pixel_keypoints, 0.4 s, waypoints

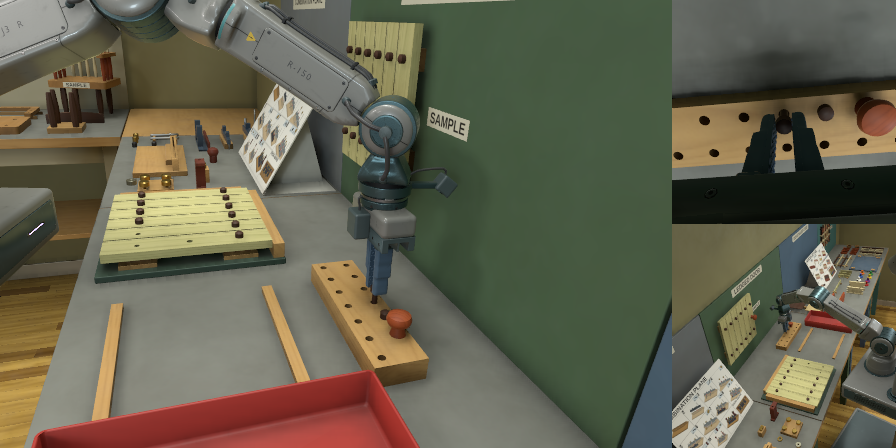R 58 83 690, -4 92 38, 32 37 -87, 13. Base. Camera 1212, 5 -92 -38

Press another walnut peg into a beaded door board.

R518427504511542496515551512 B500500500
